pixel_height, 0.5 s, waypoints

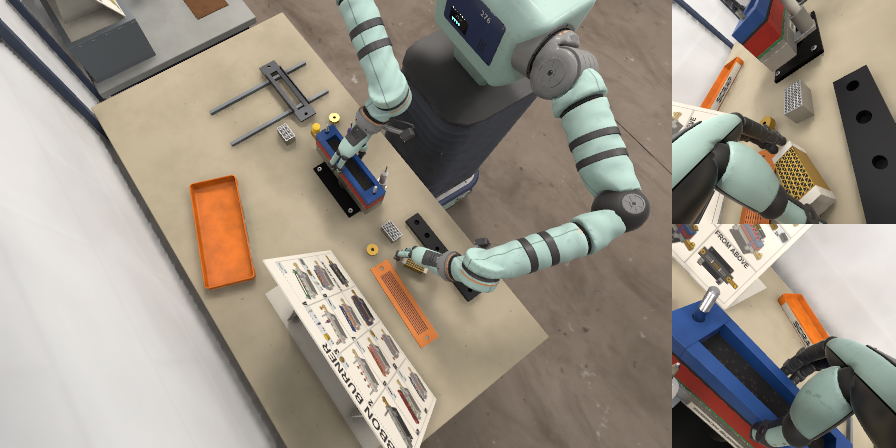R 52 823 428, 0 100 0, -82 0 -57, 47, tips 12 9 105, 18 69 106, 3 69 106. L 220 909 204, 0 100 0, 91 0 -42, 80, tips 13 7 104, 18 -85 106, 3 -86 106. Base. Camera 940, 2 95 32, 100 -2 0

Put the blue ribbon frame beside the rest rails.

R349158136500500500486t501520497i500487499m500491499 L420259064500500500501t500500500i500499500m500500500 B500500500
